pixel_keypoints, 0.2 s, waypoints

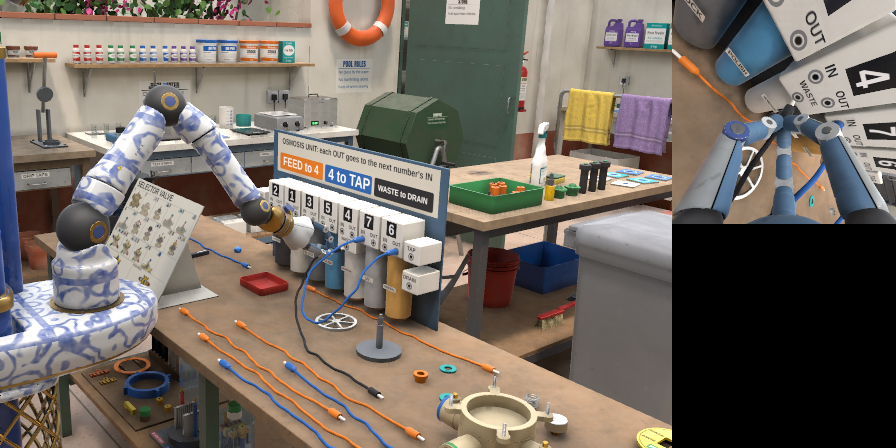R -22 63 1935, 69 38 62, 72 -24 -66, 2, tips 0 -9 146, 5 3 145, -10 6 147. Base. Camera 741, 4 -96 -26

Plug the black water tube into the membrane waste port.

R460509503492534500496532503t500505498i496497498m507496496 B500500500
